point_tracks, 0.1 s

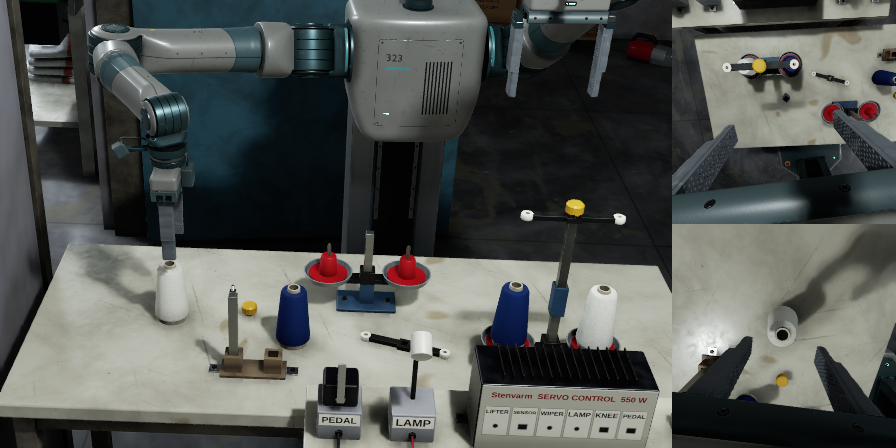R -307 30 1898, -3 86 51, 1 -51 86, 84. L 359 -225 1667, -4 86 51, -100 1 -9, 128. Base. Camera 1169, 4 -86 -50
0: (168.7, 183.1, 1.837)
1: (167.9, 253.8, 1.853)
2: (176.3, 225.2, 1.943)
10: (562.5, 17.1, 1.606)
11: (507.8, 87.0, 1.660)
12: (594.9, 87.0, 1.674)
base: (0.000, 0.000, 0.000)

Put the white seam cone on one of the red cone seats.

0: (165.4, 191.6, 1.845)
1: (164.1, 261.9, 1.860)
2: (172.7, 233.2, 1.950)
10: (562.6, 17.2, 1.606)
11: (507.9, 87.0, 1.660)
12: (595.0, 87.1, 1.674)
